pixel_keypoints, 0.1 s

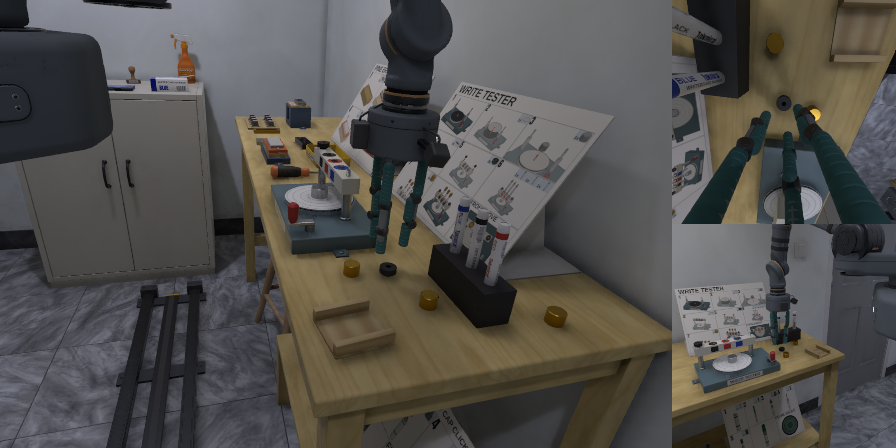R 81 21 654, -7 91 42, -40 36 -84, 42. Base. Camera 348, 6 -91 -42

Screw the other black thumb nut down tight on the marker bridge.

R562428490556524492548549489 B500500500
